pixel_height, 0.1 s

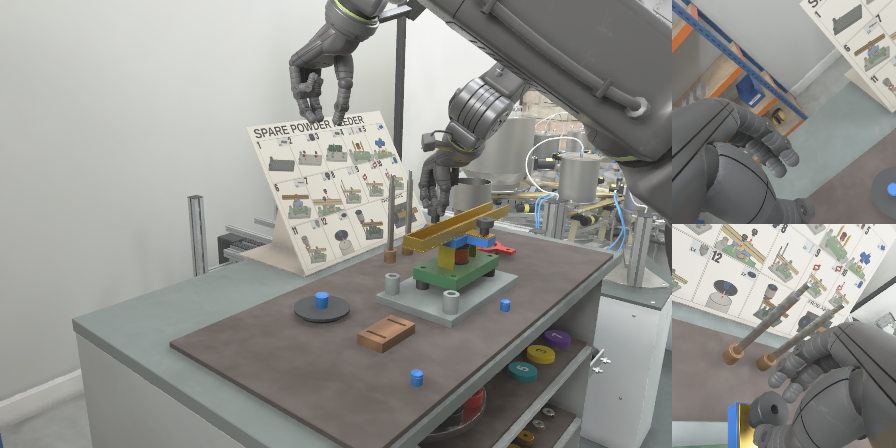R 169 246 929, -1 100 6, -27 -6 96, 27, tips 12 20 104, 21 60 106, 4 58 105, -9 36 47, -18 35 42. L -13 76 745, 0 100 0, 75 0 -66, 25, tips 13 -21 105, 20 -58 105, 5 -58 105, -8 -34 56, -18 -33 50. Base. Camera 397, 0 29 96, 100 0 0

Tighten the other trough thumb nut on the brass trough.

R436204151499426501505t501497500i499501500m501503500r500498505l500498504 L326114321500500500501t500501500i501500501m500500500r500500500l500500500 B500500500
